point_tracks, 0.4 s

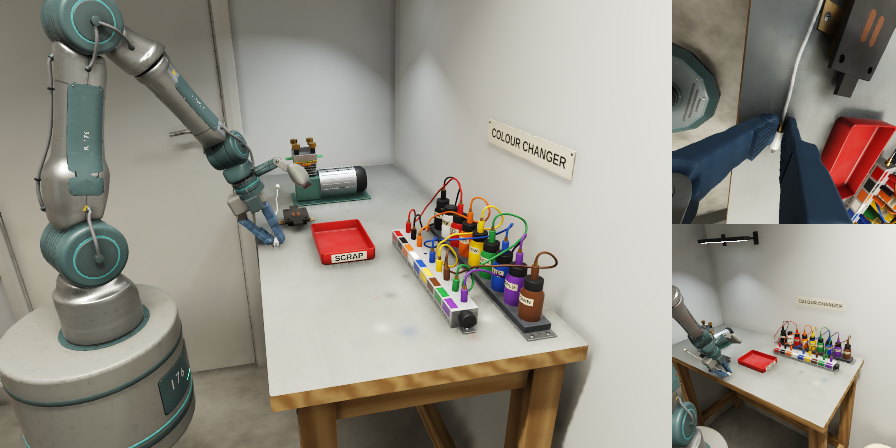R -145 35 1200, 42 82 40, 90 -43 -6, 9. Base. Camera 506, -4 -92 -39
0: (253.4, 196.6, 1.152)
1: (271.6, 239.6, 1.201)
2: (282.0, 234.6, 1.199)
base: (0.000, 0.000, 0.000)

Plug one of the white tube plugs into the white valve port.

0: (254.1, 194.0, 1.149)
1: (273.6, 236.5, 1.197)
2: (280.8, 233.1, 1.196)
